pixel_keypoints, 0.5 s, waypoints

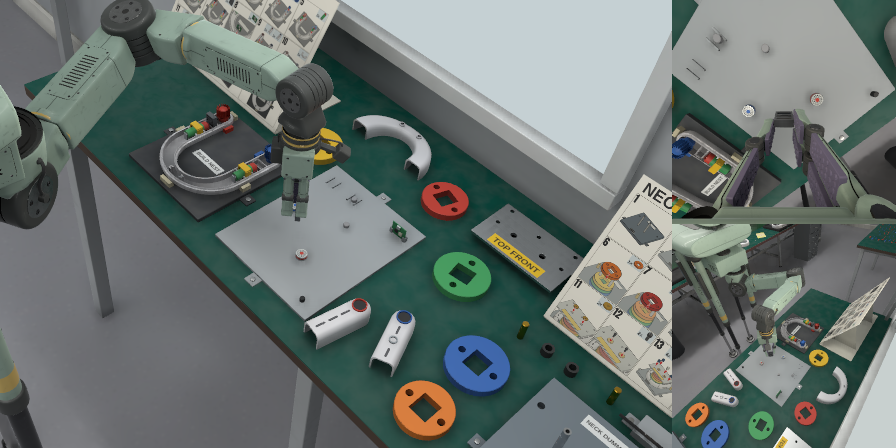R -73 -41 1418, -10 68 72, -5 72 -69, 23. Base. Camera 1093, 10 -68 -73

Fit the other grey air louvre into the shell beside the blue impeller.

R430316564423382555433398564 B500500500
